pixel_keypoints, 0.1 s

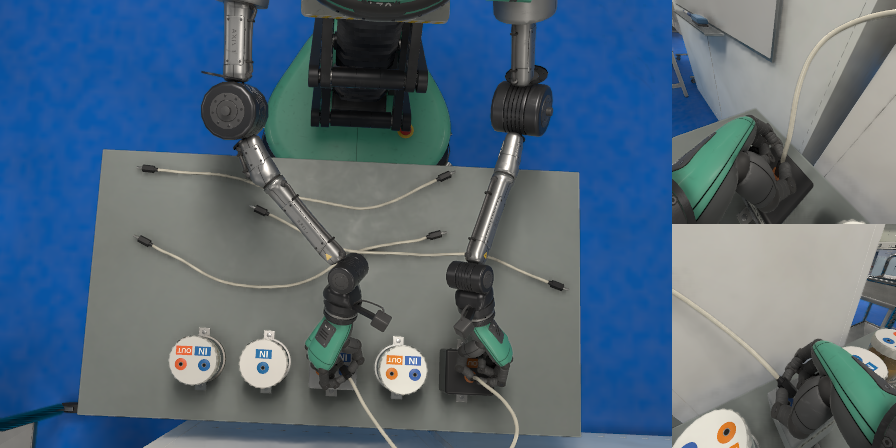R 21 278 1316, 36 63 69, -75 64 -20, 2, tips 18 34 107, 18 57 109, 6 45 62, -10 44 56, -22 42 51. L 253 290 1339, -34 74 58, -89 -45 5, 0, tips 18 -36 106, 19 -58 108, 6 -43 74, -10 -40 66, -21 -39 59. Base. Camera 1474, 2 -15 -99

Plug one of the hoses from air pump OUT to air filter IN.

R486675500514721500507730500t502512495i503488492m500500500r500500500l500500500 L665669501628726502640736501t501495497i501508497m500500499r500500498l500499499 B500500500
